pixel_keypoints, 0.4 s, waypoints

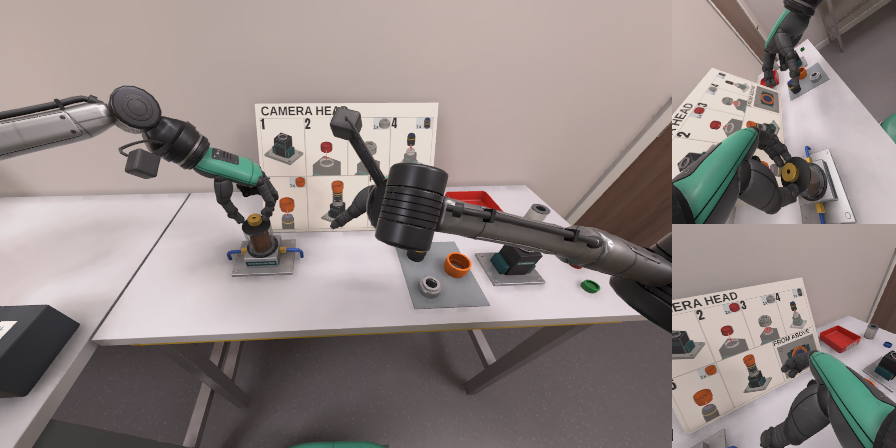R 36 -25 428, -48 27 84, 68 -49 54, 84, tips 15 -3 125, 24 96 125, 6 96 125, -10 40 66, -22 39 60. L -162 -18 457, -1 73 69, -95 21 -23, 31, tips 15 -24 125, 23 -70 125, 6 -69 125, -10 -40 66, -21 -39 60. Base. Head -2 34. Camera 429, 0 -73 -68

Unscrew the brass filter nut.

R565437501499498501536459501t500501500i500500500m500500500r500500500l500500499 L399401505406478540427494464t500500500m500500500r500500500l500500500 B500500500
